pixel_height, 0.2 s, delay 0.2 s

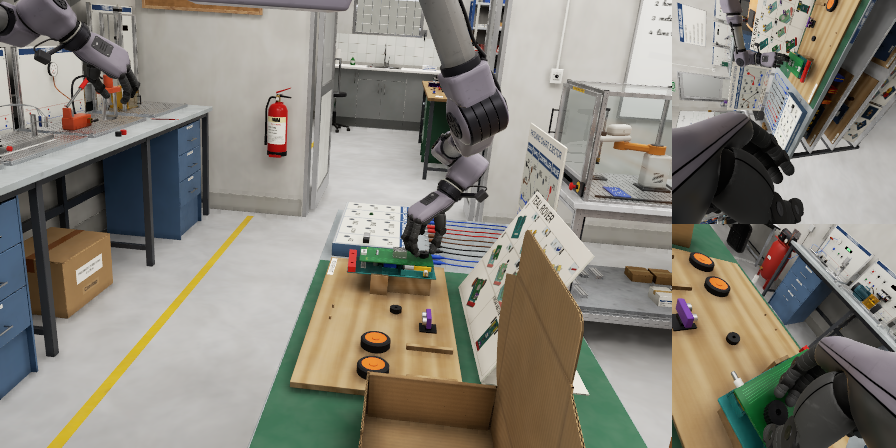R 236 483 1307, 0 100 1, -93 0 -36, 28, tips 15 25 124, 22 68 125, 5 68 125, -11 40 66, -27 38 60. L -476 166 1321, -10 76 64, -99 -11 -2, 24, tips 15 -27 124, 22 -66 125, 5 -67 125, -11 -40 66, -27 -38 59. Base. Camera 597, 2 31 95, 100 -6 0

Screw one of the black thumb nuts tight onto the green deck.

R422251109499478500501t500500500i500500500m500500500r500500500l500500500 L114094431500500500501t500500500i500500500m500499500r500500500l500500500 B500500500
